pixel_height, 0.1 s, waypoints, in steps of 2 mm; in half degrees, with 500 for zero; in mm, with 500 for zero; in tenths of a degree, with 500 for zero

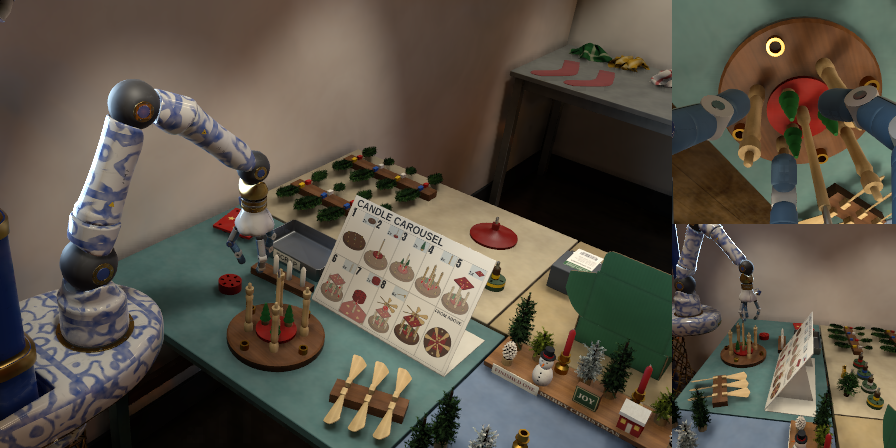R -108 1008 1501, 5 100 2, 99 -5 -13, 48, tips 0 -32 147, 28 16 147, -28 16 146. Base. Camera 1937, 4 51 86, 100 -9 0

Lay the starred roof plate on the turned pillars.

R250266445502497500501t500500500i501500500m499500500 B501501500
